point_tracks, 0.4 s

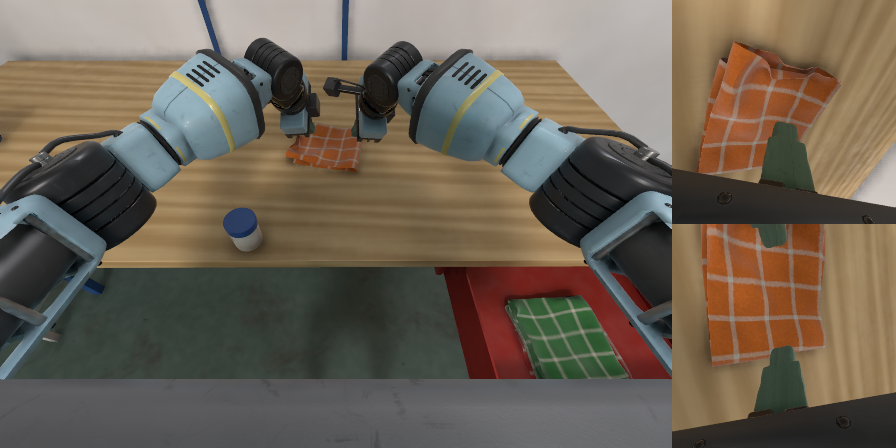R 48 -213 635, -20 9 98, -3 -100 9, 0. L -62 -223 646, 18 10 98, 2 -99 10, 0. Base. Head 0 55. Camera 1276, 0 -57 -82
0: (373.4, 103.2, 0.518)
1: (356.1, 134.2, 0.634)
2: (355.8, 125.8, 0.636)
10: (291.2, 99.1, 0.529)
11: (308.6, 122.8, 0.647)
12: (308.4, 131.1, 0.645)
base: (0.000, 0.000, 0.000)
head: (0.000, 0.960)

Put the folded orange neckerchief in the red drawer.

0: (373.6, 103.4, 0.518)
1: (356.2, 134.4, 0.634)
2: (355.9, 125.9, 0.636)
10: (291.6, 99.1, 0.529)
11: (308.9, 122.7, 0.647)
12: (308.6, 131.1, 0.645)
base: (0.009, 0.020, 0.000)
